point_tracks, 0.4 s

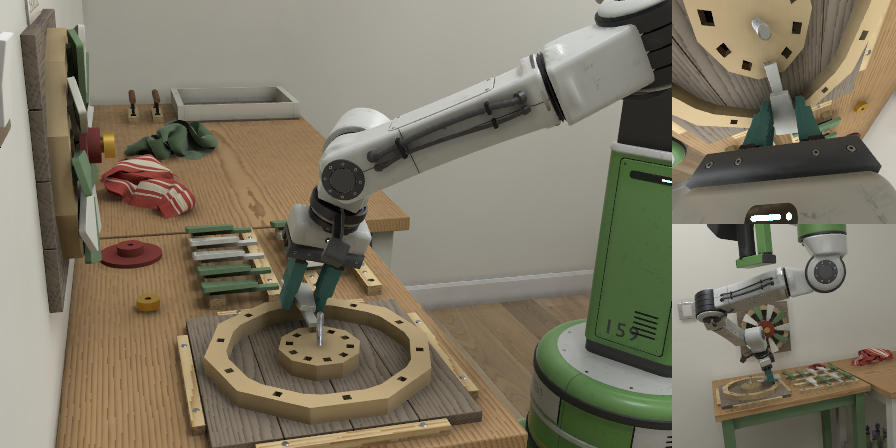R -42 95 1014, -32 82 48, -93 -17 -32, 32. Base. Camera 483, 2 -94 -33
0: (331.4, 220.0, 0.956)
1: (321.1, 300.0, 1.022)
2: (282.5, 294.3, 1.005)
base: (0.000, 0.000, 0.000)

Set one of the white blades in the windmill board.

0: (331.6, 227.8, 0.960)
1: (313.2, 305.8, 1.022)
2: (291.2, 302.6, 1.013)
